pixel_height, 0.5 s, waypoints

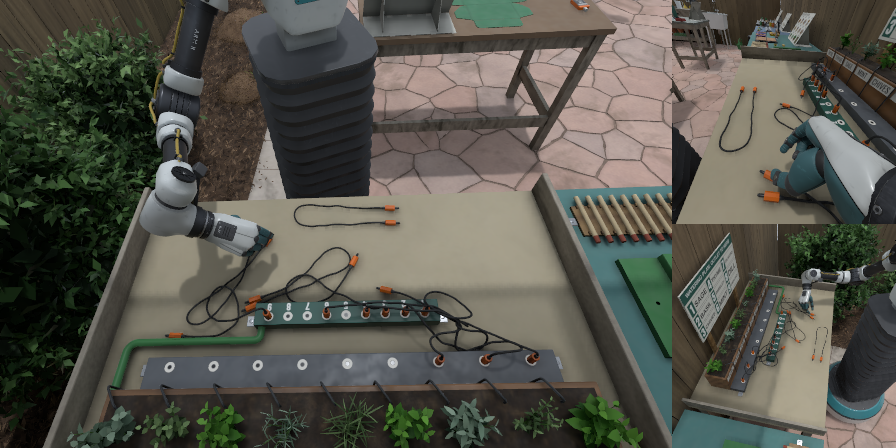R -208 683 445, 23 87 44, 91 -3 -42, 15, tips 15 25 124, 15 68 125, 7 43 74, -10 40 66, -21 39 59. Base. Camera 758, -4 83 56, 100 4 0

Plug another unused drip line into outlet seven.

R262237038511509499499t500501500i500500500m500500500r500500500l500500500 B500500500
